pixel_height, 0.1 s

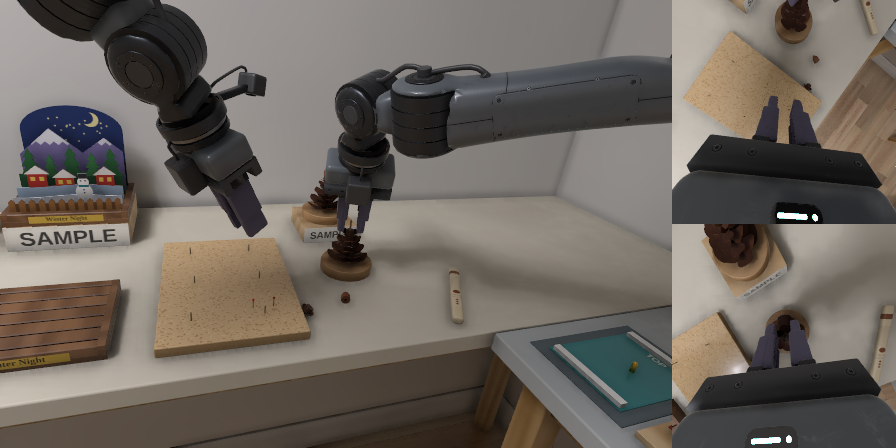R 51 272 623, 0 93 38, 100 1 -2, 19. L -88 220 484, 33 88 33, 70 0 -72, 19. Base. Camera 354, 4 41 91, 100 -10 0

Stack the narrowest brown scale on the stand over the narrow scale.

R351217088500500500507 B500500500
